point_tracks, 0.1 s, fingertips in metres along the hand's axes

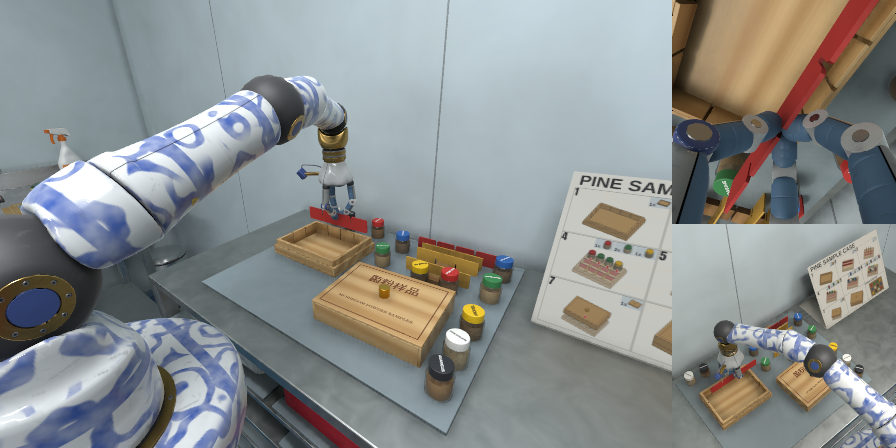R 5 -26 862, 6 91 41, 65 -35 68, 0, tips 0 -10 144, 5 4 143, -6 4 142. Base. Camera 1282, -5 -92 -39
0: (334.2, 170.4, 0.814)
1: (334.4, 214.7, 0.856)
2: (339.1, 212.3, 0.869)
3 thumb: (0.000, -0.010, 0.144)
4 index: (0.005, 0.004, 0.143)
5 middle: (-0.006, 0.004, 0.142)
base: (0.000, 0.000, 0.000)

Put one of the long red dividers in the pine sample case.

0: (327.0, 174.5, 0.829)
1: (327.2, 217.8, 0.871)
2: (332.2, 215.3, 0.885)
3 thumb: (0.000, 0.004, 0.136)
4 index: (-0.010, -0.006, 0.132)
5 middle: (0.009, -0.006, 0.131)
